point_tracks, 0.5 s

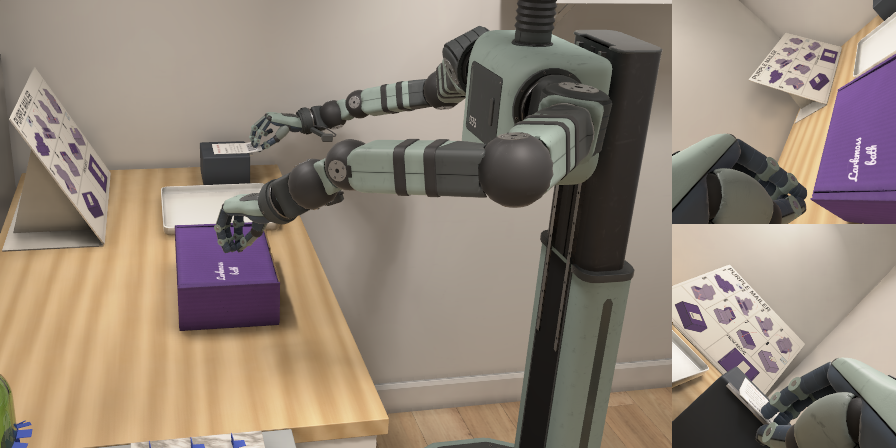R -186 -191 2097, -67 74 5, -69 -59 -42, 4, tips 13 31 105, 20 46 106, 5 48 105, -8 34 56. L -150 31 1351, -29 80 53, 78 52 -36, 0, tips 12 -36 103, 18 -42 105, 3 -42 105, -11 -43 102. Base. Camera 1530, 3 -92 -39
0: (290.7, 106.2, 2.092)
1: (261.0, 146.7, 2.102)
2: (253.9, 140.5, 2.092)
3: (0.013, 0.031, 0.105)
4: (0.020, 0.046, 0.106)
5: (0.005, 0.048, 0.105)
6: (-0.008, 0.034, 0.056)
10: (256.4, 179.0, 1.287)
11: (242.5, 246.4, 1.347)
12: (233.0, 239.6, 1.354)
13: (0.012, -0.036, 0.103)
14: (0.018, -0.042, 0.105)
15: (0.003, -0.042, 0.105)
16: (-0.011, -0.043, 0.102)
base: (0.000, 0.000, 0.000)

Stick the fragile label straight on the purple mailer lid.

0: (290.2, 106.4, 2.092)
1: (260.1, 146.5, 2.102)
2: (254.0, 141.3, 2.093)
3: (0.014, 0.040, 0.102)
4: (0.019, 0.043, 0.104)
5: (0.005, 0.044, 0.104)
6: (-0.008, 0.034, 0.051)
10: (256.1, 179.3, 1.287)
11: (242.2, 246.6, 1.347)
12: (232.7, 239.8, 1.355)
13: (0.012, -0.038, 0.103)
14: (0.018, -0.040, 0.105)
15: (0.004, -0.041, 0.105)
